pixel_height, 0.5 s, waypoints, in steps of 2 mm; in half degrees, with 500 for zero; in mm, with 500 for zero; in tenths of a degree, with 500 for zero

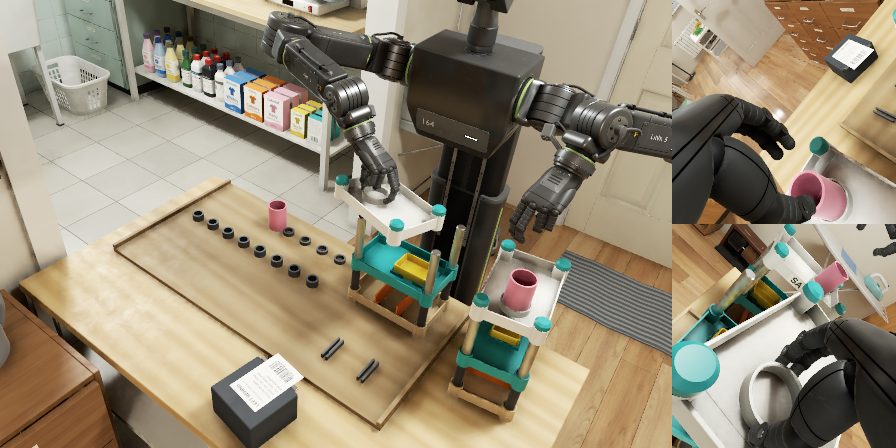R 121 657 978, -4 100 -8, 75 -2 -66, 48, tips 13 9 104, 21 69 106, 5 70 105, -8 35 47, -18 35 43. L 358 575 764, 0 100 0, 77 0 64, 40, tips 13 -13 104, 20 -65 105, 5 -66 106, -9 -34 56, -18 -33 50. Base. Camera 1796, 3 61 80, 100 -6 0

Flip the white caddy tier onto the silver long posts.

R396194568499464500486t501530493i498483498m500484496r500499501l500499501 L527229611500500500500t500501500i500500500m500500500r500499498l500500500 B500500500
